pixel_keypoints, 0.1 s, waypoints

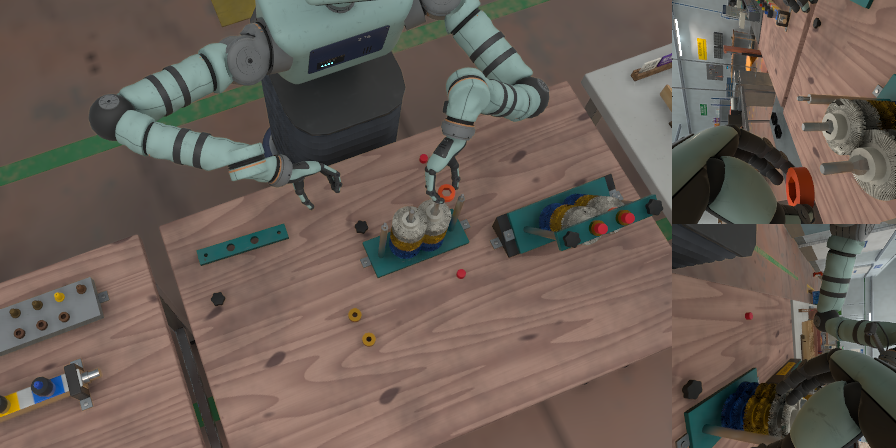R -29 -59 1470, 42 70 57, 78 -60 17, 51, tips 13 8 105, 18 71 106, 3 71 106. L 227 -69 1412, 33 77 55, 79 -54 28, 31, tips 14 -22 105, 19 -64 106, 3 -67 105. Base. Camera 1525, -1 -39 -92

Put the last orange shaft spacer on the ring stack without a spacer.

R448402499457483499487454498t500501500i500500500m500500500 L589383510609452507595465510t502488497i499512498m500500500 B500500500
